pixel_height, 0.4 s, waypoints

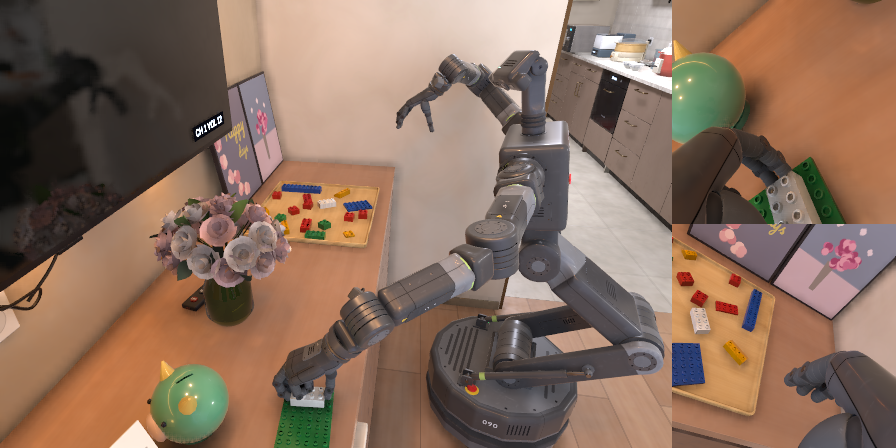R 274 396 1457, 0 100 0, -90 0 43, 96, tips 15 -12 123, 21 106 124, 4 106 125, -13 107 122, -28 104 102. L -55 660 557, 0 100 -1, 100 0 -7, 57, tips 14 -12 124, 23 -84 125, 6 -84 125, -10 -43 56, -22 -42 51. Base. Camera 692, 0 47 88, 100 0 0

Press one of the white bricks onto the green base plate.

R414126296500500500500 L308395020500500500485t503463491i499519498m499520495r500501500l501500500 B500500500
